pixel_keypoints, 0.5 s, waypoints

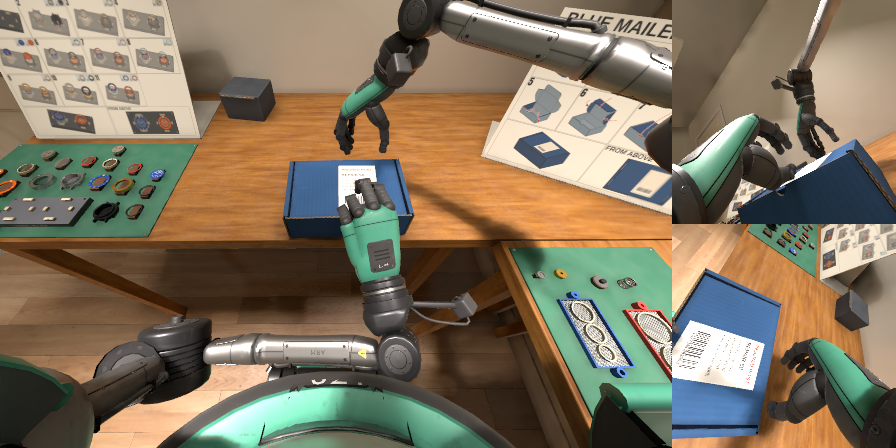R 61 -163 478, 22 60 77, -92 -12 36, 60, tips 15 9 124, 21 85 125, 4 84 125, -13 85 122, -27 87 110. L 49 -40 376, -18 -57 80, 9 80 59, 22, tips 15 -28 124, 24 -65 125, 6 -65 125, -10 -40 66, -21 -39 59. Base. Head 0 48. Camera 1272, 0 -56 -83

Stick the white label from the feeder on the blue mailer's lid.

R520262426t500500500i500500500m500501500r500500500l500500500 L559519434529468457529430446t500502500i500498500m500498500r500500500l500500500 B500500500
